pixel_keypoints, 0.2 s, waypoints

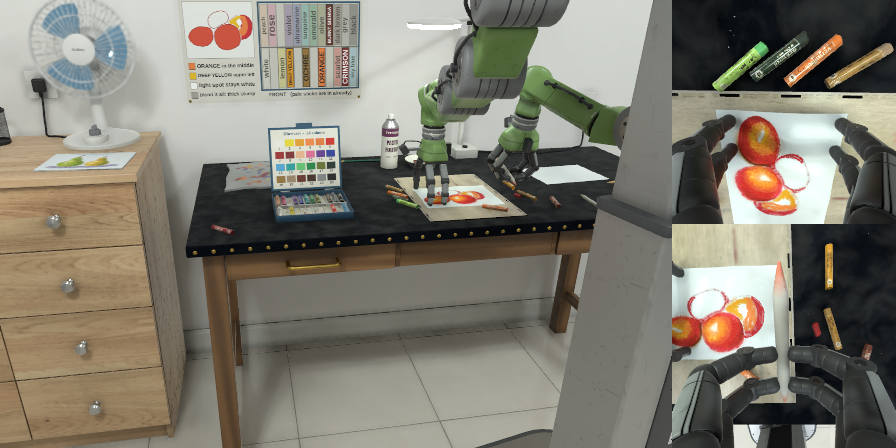R 446 -118 1398, -6 81 58, 99 -3 15, 7, tips 18 -12 129, 18 11 129, -18 11 130, -18 -12 130. L 253 -86 1454, 0 92 39, -15 -38 91, 110, tips 18 64 146, 18 -62 147, -18 -63 147, -18 64 147. Base. Camera 506, 0 -92 -39

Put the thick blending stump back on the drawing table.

R680369502665431502672431502t500508496i500487492m500487492r500514492 L595372492585427490599448495t500500501i500503501m500499500r500499500 B500500500
